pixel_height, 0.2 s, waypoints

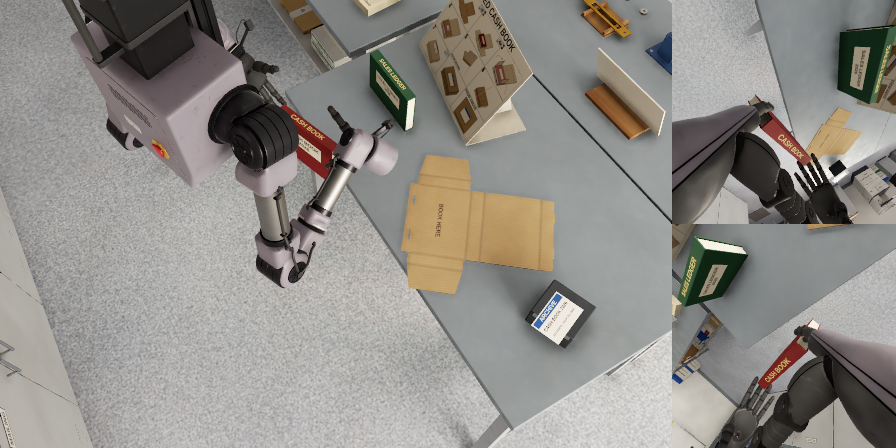R -73 1310 976, -68 1 74, 7 100 5, 96, tips 23 -32 114, 30 143 97, 5 151 103, -20 145 97, -45 124 83. L -206 1312 1102, 77 1 -64, -4 -100 -7, 96, tips 23 32 114, 30 -143 97, 5 -151 102, -20 -145 97, -44 -122 85. Base. Camera 1581, -4 88 47, 100 5 0

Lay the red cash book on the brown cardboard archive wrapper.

R327123275506500506500t500499499i500500500m500475518r500500500l500500500 L283090274495500493500t500501500i500500500m500526519r500500500l500500500 B514503465
